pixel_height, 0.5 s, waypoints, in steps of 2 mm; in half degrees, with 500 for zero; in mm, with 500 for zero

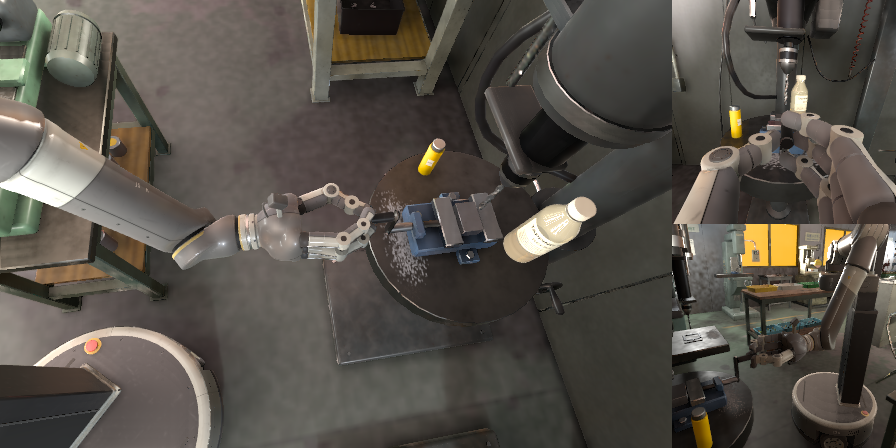R 89 563 253, 99 0 16, 16 0 -99, 11, tips 0 -15 174, 30 5 173, 0 20 178, -30 5 173. Camera 1465, 7 92 39, 100 -8 0

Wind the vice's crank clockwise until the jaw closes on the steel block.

R361223451517500503489t500516493i500499501m500481494r500499501
